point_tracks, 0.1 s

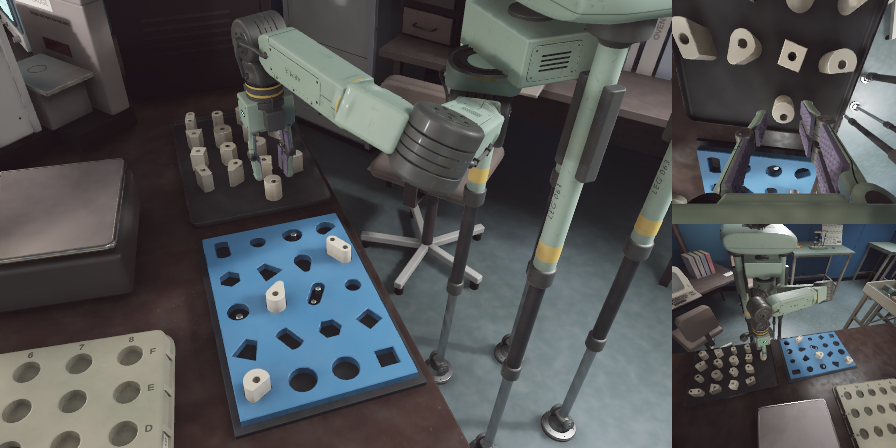R -119 -106 1049, 0 77 64, 90 -28 33, 41. Base. Camera 659, 0 -77 -64
0: (265.3, 107.3, 0.972)
1: (254.9, 169.7, 1.039)
2: (286.0, 161.5, 1.060)
base: (0.000, 0.000, 0.000)

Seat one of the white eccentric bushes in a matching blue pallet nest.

0: (265.7, 111.0, 0.977)
1: (255.2, 172.9, 1.044)
2: (286.2, 164.6, 1.064)
